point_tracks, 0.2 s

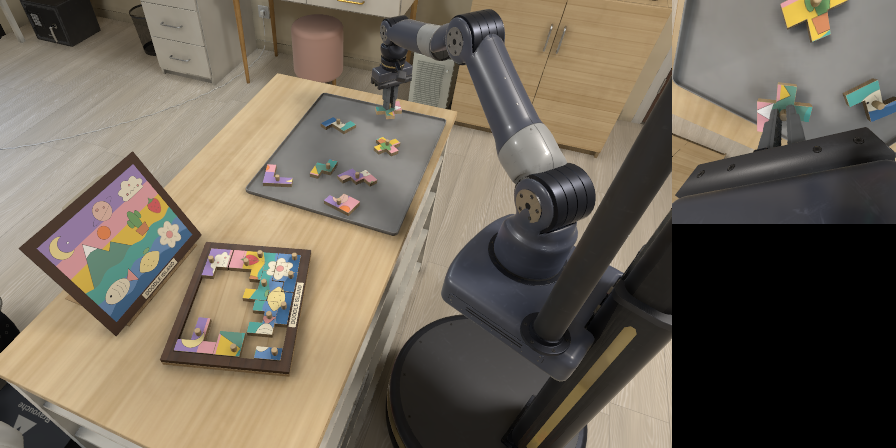R 160 -361 1416, 0 69 72, -89 33 -32, 11. Base. Camera 1645, 0 -69 -72
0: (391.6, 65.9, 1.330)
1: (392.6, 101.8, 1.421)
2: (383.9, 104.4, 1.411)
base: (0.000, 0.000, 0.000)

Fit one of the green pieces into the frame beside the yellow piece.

0: (387.3, 65.4, 1.296)
1: (386.8, 102.5, 1.387)
2: (381.4, 104.6, 1.379)
